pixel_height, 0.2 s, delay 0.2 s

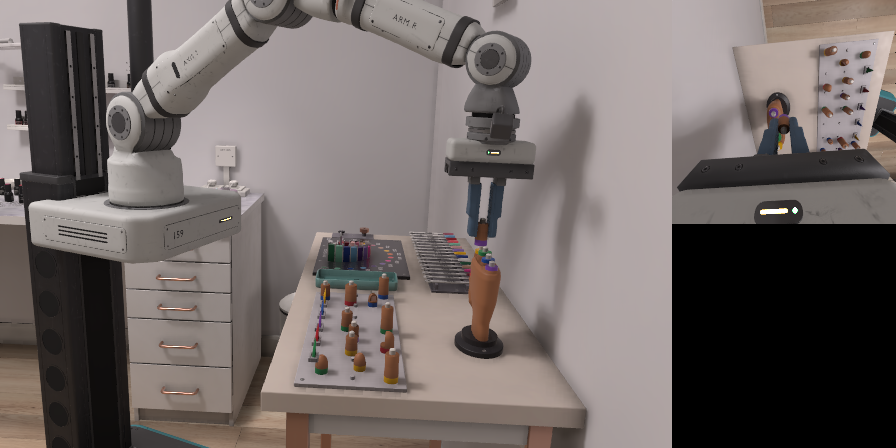R 209 174 771, -1 100 0, -100 -1 5, 15. Base. Camera 361, 1 22 98, 100 -3 0

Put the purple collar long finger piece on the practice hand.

R484227186500500500486 B500500500
